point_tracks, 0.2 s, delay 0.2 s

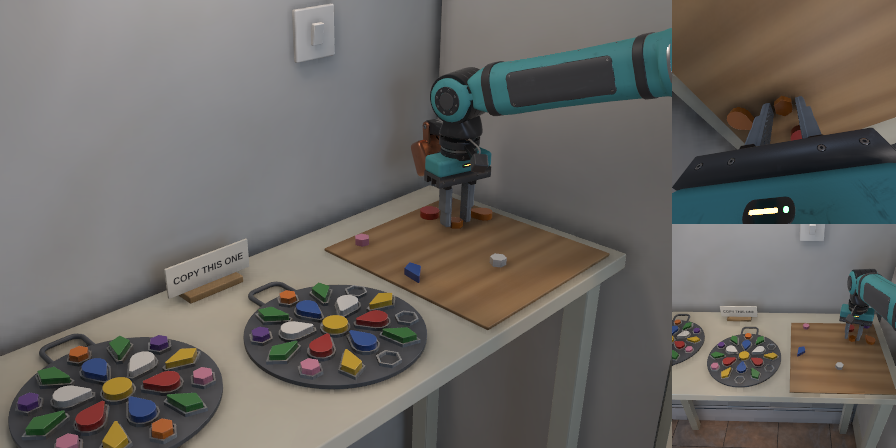R 216 -13 1379, 2 91 42, -88 21 -42, 32. Camera 597, -2 -91 -42
0: (457.8, 152.7, 1.328)
1: (466.4, 212.6, 1.390)
2: (442.6, 218.7, 1.368)

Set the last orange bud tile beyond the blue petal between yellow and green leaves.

0: (457.9, 153.0, 1.328)
1: (459.3, 214.7, 1.383)
2: (450.1, 217.1, 1.374)
